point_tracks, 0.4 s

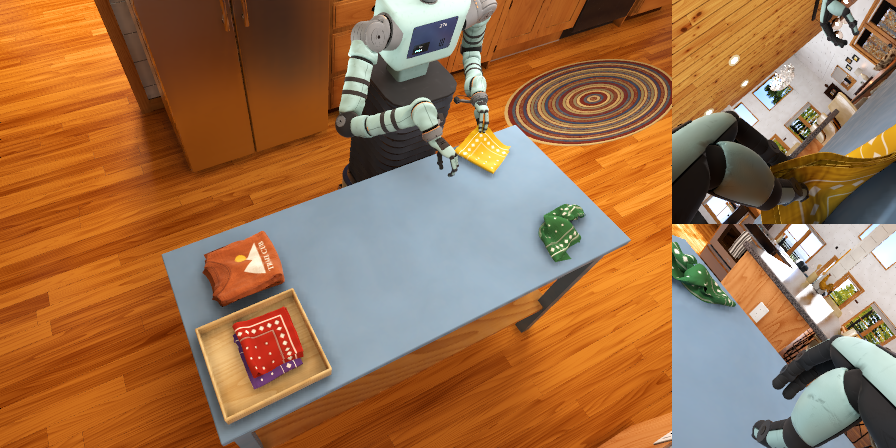R 359 -177 1452, 13 72 68, 58 50 -64, 31, tips 12 17 104, 18 61 105, 3 62 105. L 558 -362 1719, 3 99 15, -7 -14 99, 1, tips 12 -30 106, 18 -43 106, 3 -43 106. Base. Camera 2098, 3 -57 -82
0: (447.0, 137.0, 1.370)
1: (439.8, 165.1, 1.469)
2: (451.4, 171.9, 1.436)
3: (0.012, 0.017, 0.104)
4: (0.018, 0.061, 0.105)
5: (0.003, 0.062, 0.105)
10: (480.6, 96.6, 1.702)
11: (479.1, 128.9, 1.730)
12: (481.2, 128.6, 1.709)
13: (0.012, -0.030, 0.106)
14: (0.018, -0.043, 0.106)
15: (0.003, -0.043, 0.106)
base: (0.000, 0.000, 0.000)

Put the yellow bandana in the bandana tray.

0: (447.0, 137.1, 1.371)
1: (439.8, 165.2, 1.469)
2: (451.4, 171.9, 1.436)
3: (0.012, 0.018, 0.104)
5: (0.003, 0.061, 0.105)
10: (487.3, 92.2, 1.659)
11: (485.7, 125.3, 1.689)
12: (487.9, 125.0, 1.670)
13: (0.015, -0.053, 0.097)
14: (0.017, -0.029, 0.100)
15: (0.004, -0.036, 0.102)
